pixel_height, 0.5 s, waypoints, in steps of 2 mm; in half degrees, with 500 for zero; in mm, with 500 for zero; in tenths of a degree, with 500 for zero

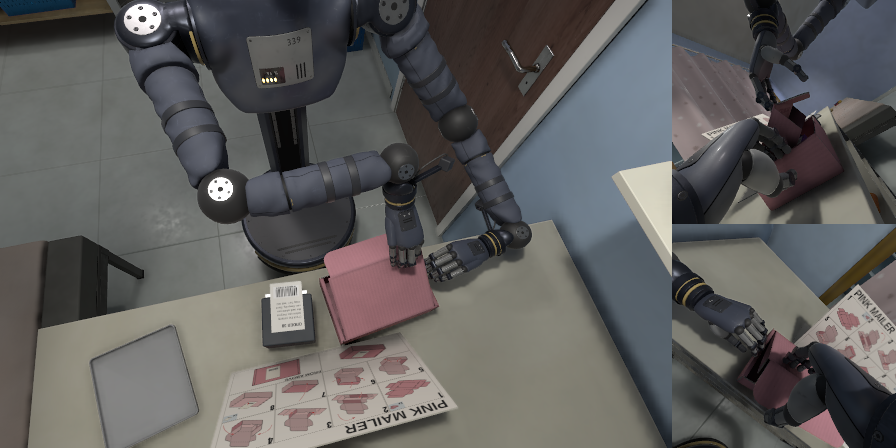R 176 750 282, -4 99 12, 34 12 -93, 77, tips 15 5 126, 21 97 126, 4 97 125, -12 97 122, -28 95 107. L 266 848 247, -68 68 -28, 64 73 24, 24, tips 15 -27 124, 21 -66 126, 4 -66 125, -12 -67 121, -27 -69 109. Base. Camera 1739, 3 92 39, 100 -4 0

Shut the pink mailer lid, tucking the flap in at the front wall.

R400239493502499501488t500507500i500494501m500495500r500499500l500500500 L427266441502500498485t500500500i500504499m500512496r500499500l500499500 B500500500
